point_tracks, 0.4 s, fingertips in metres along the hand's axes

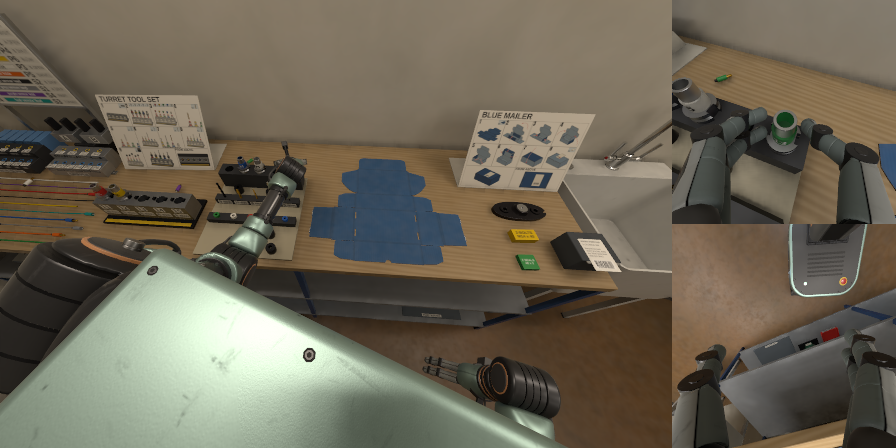R 308 394 567, 0 54 84, -91 -35 23, 126, tips 0 -75 146, 12 74 147, -12 74 147. L -178 -237 874, -19 -35 92, 97 -20 13, 37, tips 0 27 145, 12 -26 147, -12 -27 147. Base. Head 24 57. Camera 737, 0 -55 -84
0: (482.5, 380.8, 0.466)
1: (487.1, 393.5, 0.551)
2: (427.5, 364.2, 0.584)
3 thumb: (0.000, -0.075, 0.146)
4 index: (0.012, 0.074, 0.147)
5 middle: (-0.012, 0.074, 0.147)
10: (289.6, 165.8, 0.764)
11: (296.5, 160.9, 0.878)
12: (282.0, 163.4, 0.870)
13 thumb: (0.000, 0.027, 0.145)
14 index: (0.012, -0.026, 0.147)
15 middle: (-0.012, -0.027, 0.147)
base: (0.000, 0.000, 0.000)
head: (0.425, 0.989)

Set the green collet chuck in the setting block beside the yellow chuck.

10: (289.8, 165.7, 0.764)
11: (295.4, 161.1, 0.877)
12: (283.5, 163.1, 0.871)
13 thumb: (0.000, 0.022, 0.145)
14 index: (0.012, -0.021, 0.147)
15 middle: (-0.012, -0.022, 0.147)
head: (0.423, 0.989)
